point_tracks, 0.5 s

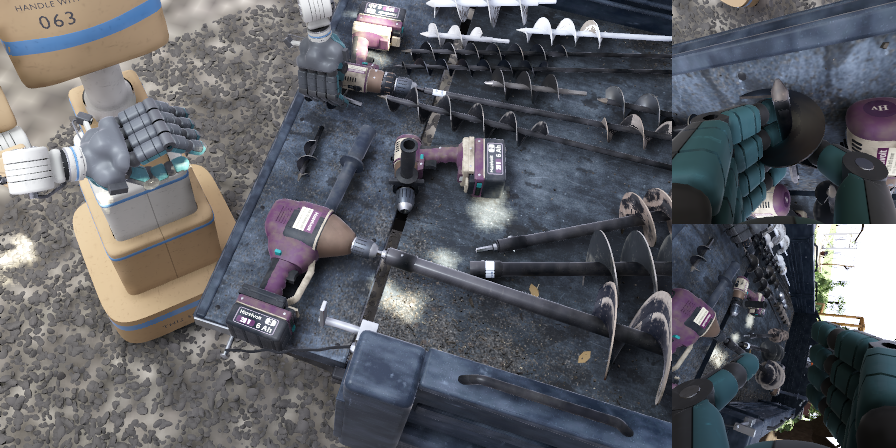R -288 -140 1352, 84 -19 51, 30 -61 -73, 60, tips 0 -44 180, 43 41 184, 14 41 184, -14 41 184, -43 41 184. L -13 -345 1961, 15 70 70, 49 -67 56, 7, tips 0 25 178, 43 -8 182, 14 -8 182, -14 -8 182, -43 -8 182. Camera 1581, 2 -51 -86
0: (114.5, 156.7, 1.292)
1: (176.0, 161.7, 1.381)
2: (182.3, 131.8, 1.323)
3: (0.000, -0.044, 0.180)
4: (0.043, 0.041, 0.184)
5: (0.014, 0.041, 0.184)
6: (-0.014, 0.041, 0.184)
7: (-0.043, 0.041, 0.184)
10: (323.1, 55.5, 1.877)
11: (332.8, 91.2, 1.969)
12: (327.8, 96.9, 1.953)
13: (0.000, 0.025, 0.178)
14: (0.043, -0.008, 0.182)
15: (0.014, -0.008, 0.182)
16: (-0.014, -0.008, 0.182)
17: (-0.043, -0.008, 0.182)

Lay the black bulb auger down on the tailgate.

0: (114.3, 156.6, 1.292)
1: (175.9, 161.7, 1.382)
2: (182.1, 131.7, 1.323)
4: (0.043, 0.042, 0.184)
6: (-0.014, 0.042, 0.184)
10: (323.6, 59.0, 1.894)
11: (332.4, 94.8, 1.984)
12: (328.7, 99.0, 1.973)
13: (0.000, 0.013, 0.174)
14: (0.043, -0.003, 0.180)
15: (0.014, -0.003, 0.180)
16: (-0.014, -0.003, 0.180)
17: (-0.043, -0.004, 0.180)
